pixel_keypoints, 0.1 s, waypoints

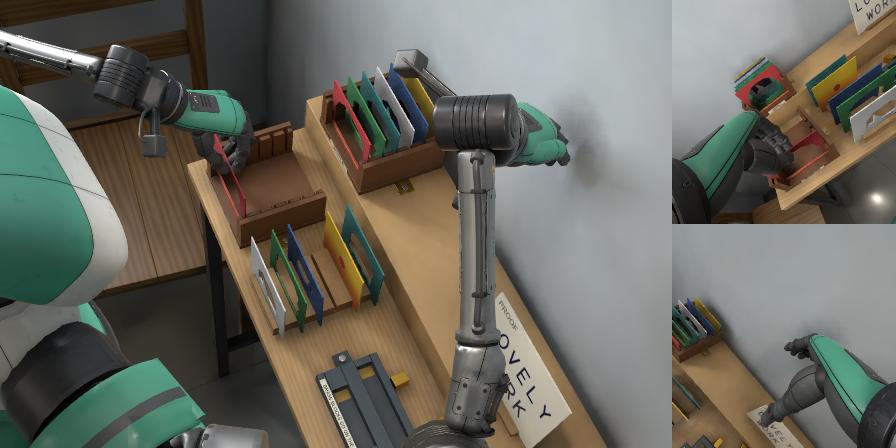R 180 -59 1095, -7 51 86, 74 -55 38, 96, tips 15 -12 123, 21 106 124, 4 106 125, -13 107 122, -28 104 102. L -149 -83 1367, 6 58 81, -96 26 -12, 0, tips 15 -40 125, 20 -54 126, 4 -53 125, -13 -50 122, -28 -50 109. Camera 1254, 7 -51 -86

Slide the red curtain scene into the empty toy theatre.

R684321500 L380329505386417505400412505t500499500i500501500m500501500r500500500l500500500
